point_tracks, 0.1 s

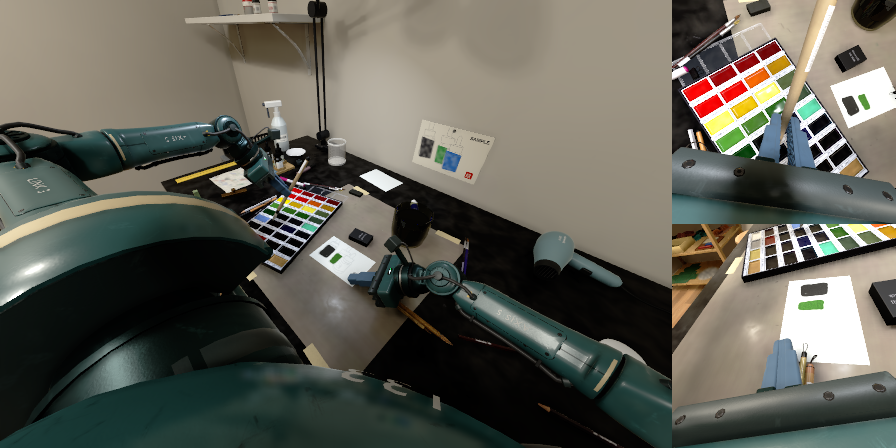R 44 134 544, -75 15 64, 46 -59 67, 0. L -146 -97 647, 52 53 66, 27 63 -72, 10. Base. Head 46 41. Camera 476, 0 -75 -66
0: (399.5, 278.6, 0.466)
1: (351.5, 281.2, 0.537)
2: (354.8, 275.0, 0.550)
10: (252.8, 159.6, 0.568)
11: (285.2, 192.3, 0.637)
12: (284.1, 186.9, 0.658)
base: (0.000, 0.000, 0.000)
head: (0.800, 0.722)

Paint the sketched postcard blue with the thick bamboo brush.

0: (399.3, 279.2, 0.468)
1: (351.6, 282.0, 0.538)
2: (354.9, 275.8, 0.552)
10: (255.9, 163.8, 0.572)
11: (287.5, 194.9, 0.645)
12: (286.7, 191.2, 0.659)
